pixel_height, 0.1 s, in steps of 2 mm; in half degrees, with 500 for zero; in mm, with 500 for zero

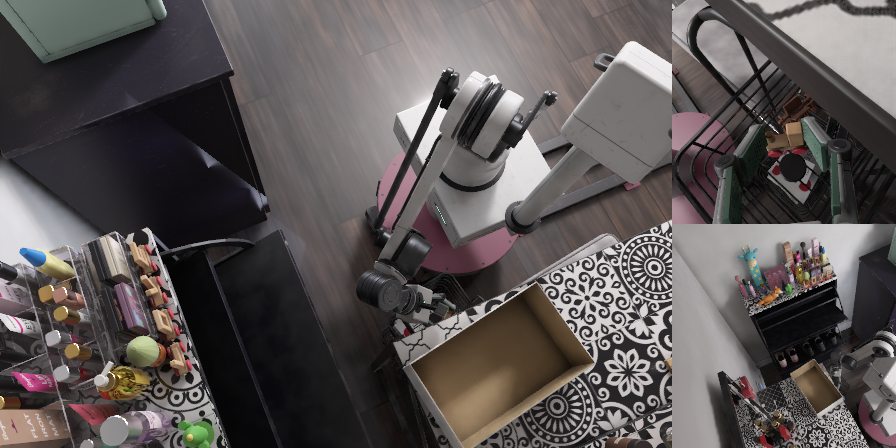R 272 1449 211, 70 70 -13, -18 0 -98, 38. Camera 2118, 0 96 29, 100 0 0

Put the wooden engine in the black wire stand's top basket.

R448319322501500505498
